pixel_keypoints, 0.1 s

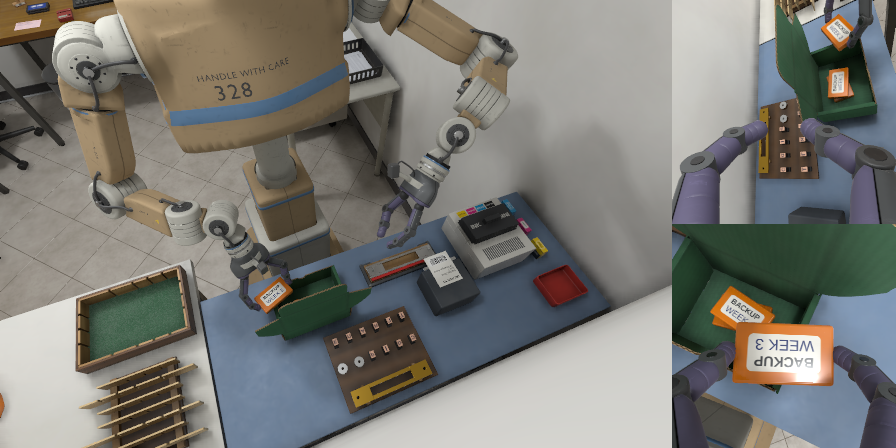R -158 170 852, 36 76 54, -72 59 -36, 79, tips 0 -48 146, 0 48 147. L 107 26 714, -50 82 27, -32 -47 83, 27, tips 0 22 146, 0 -22 147. Base. Camera 941, 0 -52 -85

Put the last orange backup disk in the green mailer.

R434552512468584509443619515t500514499i500478498 L583444500t500500500i500500500 B500500500
